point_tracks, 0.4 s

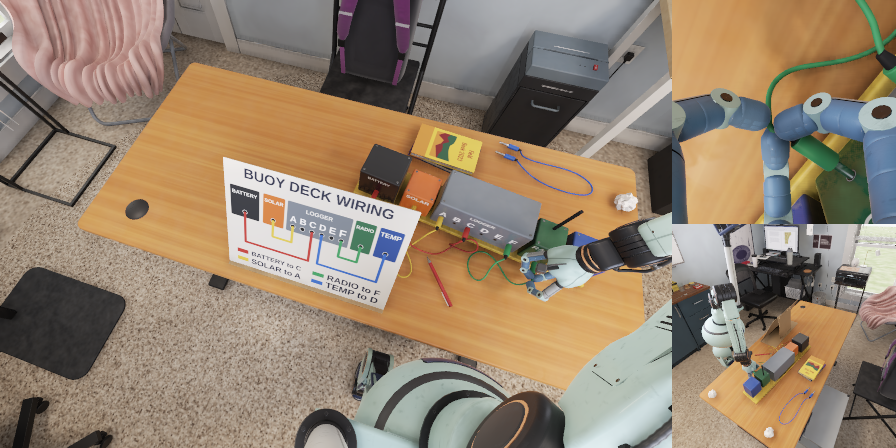R 474 133 787, -29 39 87, 33 -82 48, 6, tips 0 -18 132, 7 -2 127, -8 -2 127. Base. Head 17 66. Camera 817, 0 -40 -92
0: (572.5, 263.2, 0.683)
1: (526.8, 281.8, 0.781)
2: (527.2, 272.3, 0.794)
3: (0.000, -0.018, 0.132)
4: (0.007, -0.002, 0.127)
5: (-0.008, -0.002, 0.127)
base: (0.000, 0.000, 0.000)
head: (0.300, 1.157)

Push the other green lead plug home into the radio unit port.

0: (574.0, 263.6, 0.681)
1: (527.9, 279.0, 0.784)
2: (529.0, 269.9, 0.795)
3: (0.000, -0.018, 0.133)
4: (-0.007, 0.000, 0.117)
5: (0.006, -0.001, 0.117)
